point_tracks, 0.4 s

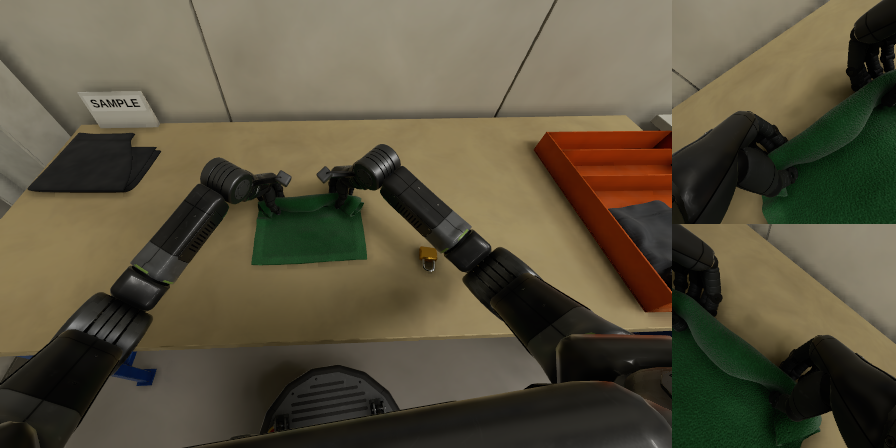R 1 -66 744, -18 64 75, -31 -76 57, 14, tips 16 31 125, 21 61 126, 4 60 125, -12 55 122, -28 56 109. L -154 -48 731, 17 60 78, -3 79 -61, 13, tips 15 -32 125, 21 -61 126, 4 -59 125, -13 -55 122, -28 -57 110. Base. Head -8 52. Camera 586, 0 -59 -81
0: (344.4, 163.5, 0.654)
1: (337.4, 203.4, 0.734)
2: (333.5, 194.4, 0.754)
3: (0.016, 0.031, 0.125)
4: (0.021, 0.061, 0.126)
5: (0.004, 0.060, 0.125)
6: (-0.012, 0.055, 0.122)
7: (-0.028, 0.056, 0.109)
10: (259.9, 171.4, 0.638)
11: (276.2, 209.9, 0.721)
12: (278.2, 200.6, 0.741)
13: (0.015, -0.032, 0.125)
14: (0.021, -0.061, 0.126)
15: (0.004, -0.059, 0.125)
16: (-0.013, -0.055, 0.122)
17: (-0.028, -0.057, 0.110)
base: (0.000, 0.000, 0.000)
head: (-0.140, 0.909)

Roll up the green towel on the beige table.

0: (345.3, 164.7, 0.644)
1: (341.4, 212.3, 0.709)
2: (331.4, 189.2, 0.759)
3: (0.015, 0.004, 0.124)
4: (0.021, 0.089, 0.126)
5: (0.004, 0.085, 0.126)
6: (-0.013, 0.090, 0.122)
7: (-0.029, 0.087, 0.110)
10: (259.3, 172.1, 0.627)
11: (274.1, 219.3, 0.694)
12: (279.5, 194.2, 0.747)
13: (0.015, -0.005, 0.124)
14: (0.021, -0.089, 0.125)
15: (0.004, -0.085, 0.125)
16: (-0.013, -0.090, 0.122)
17: (-0.027, -0.088, 0.109)
